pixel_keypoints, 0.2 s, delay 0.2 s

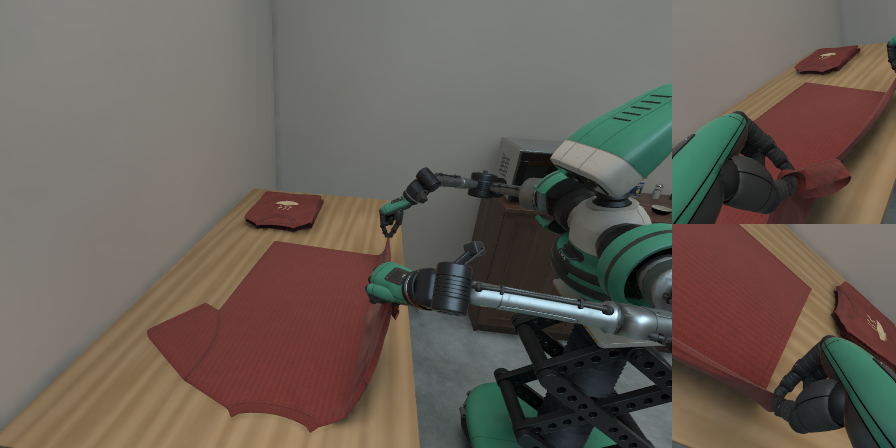R 180 34 1215, -3 91 41, -98 -10 16, 0, tips 14 42 124, 16 54 125, 6 45 63, -10 43 56, -22 42 51. L 111 147 716, 5 62 78, 70 54 -47, 0, tips 14 -39 124, 16 -54 125, 6 -45 63, -10 -43 56, -22 -42 51. Base. Camera 1434, 4 -91 -42

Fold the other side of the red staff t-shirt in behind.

R547461502551511500545511501t503510496i502490496m500500500r500500500l500500500 L539555496544603501536596500t502490497i501509497m500500500r500500500l501501501 B500500500
